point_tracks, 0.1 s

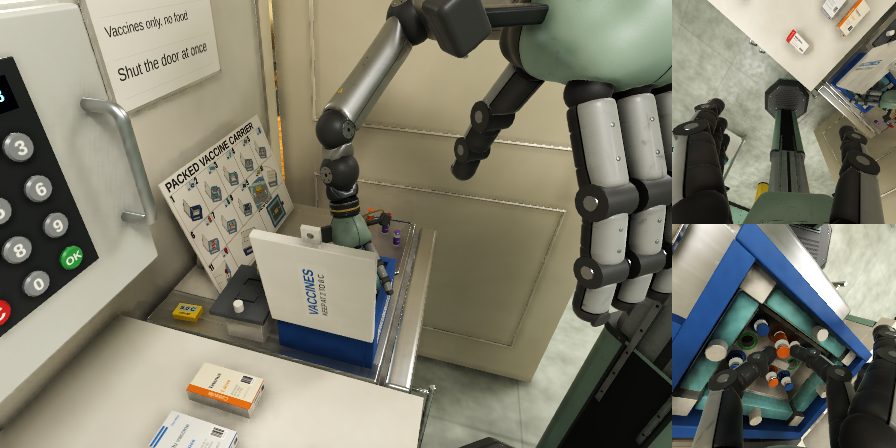R 41 119 835, 14 95 28, 42 19 -89, 13, tips 0 -17 145, 23 97 134, 0 14 146, -23 96 135. L 127 -9 259, 0 82 57, -31 -54 78, 126, tips 0 76 145, 23 -74 147, 0 -74 147, -23 -74 147. Base. Camera 665, 1 -82 -57
0: (346.6, 225.5, 0.802)
1: (350.8, 277.3, 0.850)
2: (358.0, 282.3, 0.820)
3: (0.000, -0.017, 0.145)
4: (0.023, 0.097, 0.134)
5: (0.000, 0.014, 0.146)
6: (-0.023, 0.096, 0.135)
10: (599.9, -1.9, 0.191)
11: (466.2, 161.7, 0.317)
12: (629.3, 282.3, 0.202)
13: (0.000, 0.076, 0.145)
14: (0.023, -0.074, 0.147)
15: (0.000, -0.074, 0.147)
16: (-0.023, -0.074, 0.147)
base: (0.000, 0.000, 0.000)

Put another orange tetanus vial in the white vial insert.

0: (346.4, 225.4, 0.803)
1: (352.0, 278.1, 0.845)
2: (356.4, 281.2, 0.827)
3: (0.000, -0.016, 0.144)
5: (0.000, 0.011, 0.145)
6: (-0.023, 0.100, 0.131)
10: (599.2, -1.8, 0.192)
11: (465.8, 161.6, 0.317)
12: (628.4, 282.2, 0.203)
